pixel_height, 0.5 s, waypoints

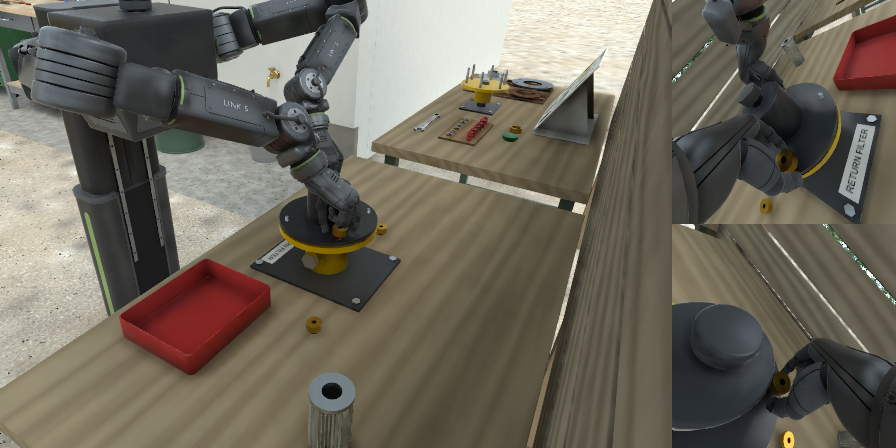R 21 436 715, -2 100 0, 97 2 -25, 19, tips 12 18 105, 12 62 105, 5 37 58, -9 35 50, -19 34 45. L -20 436 872, -1 100 2, -47 -3 88, 18, tips 14 -18 104, 13 -61 105, 6 -37 57, -8 -34 50, -19 -34 44. Base. Camera 572, 2 51 86, 100 -4 0

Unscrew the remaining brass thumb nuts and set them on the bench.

R338227139499582498481t501509499i500494499m500500504r500499505l501499504 L318187138497583499482t499492499i500509498m499501506r500500505l501501505 B500500500
